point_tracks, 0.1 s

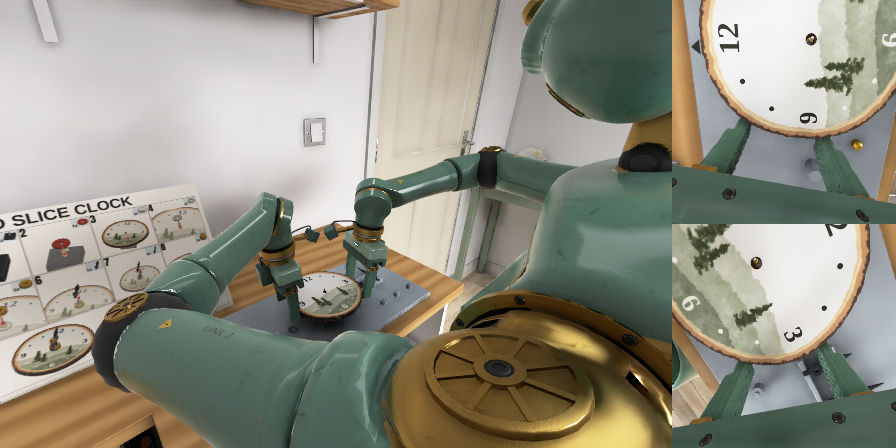R 51 141 736, -13 93 35, -47 -37 80, 66. L -101 170 657, 7 88 46, 49 37 -79, 66. Base. Camera 483, 3 -91 -41
0: (365.2, 236.6, 0.693)
1: (366.8, 292.9, 0.702)
2: (347.7, 273.7, 0.770)
10: (277.9, 256.2, 0.601)
11: (294.9, 316.1, 0.623)
12: (279.6, 292.6, 0.690)
base: (0.000, 0.000, 0.000)

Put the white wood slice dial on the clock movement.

0: (364.6, 237.0, 0.693)
1: (366.0, 293.3, 0.701)
2: (346.9, 274.2, 0.769)
10: (278.3, 256.4, 0.602)
11: (295.6, 316.1, 0.624)
12: (280.4, 292.7, 0.691)
